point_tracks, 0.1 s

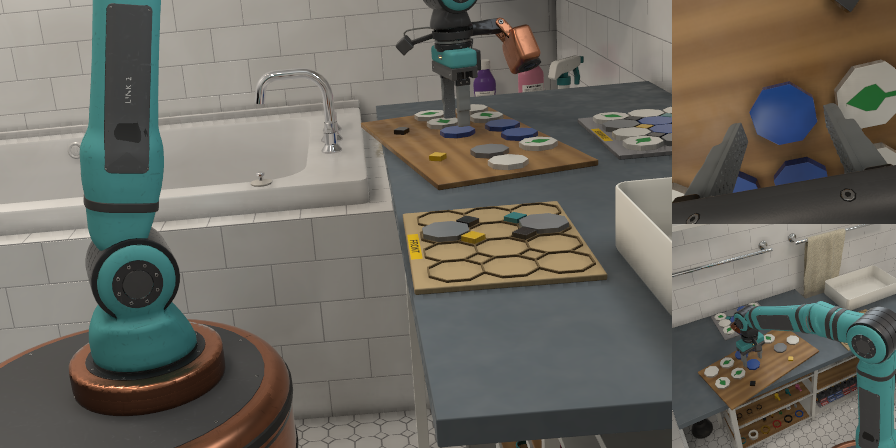R 214 -193 1679, 9 94 32, -21 -30 93, 67. Camera 415, -9 -94 -32
0: (452.0, 46.7, 1.640)
1: (463.7, 119.1, 1.639)
2: (447.6, 109.8, 1.719)

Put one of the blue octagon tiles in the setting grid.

0: (453.2, 57.1, 1.646)
1: (464.8, 129.2, 1.644)
2: (448.8, 119.5, 1.725)
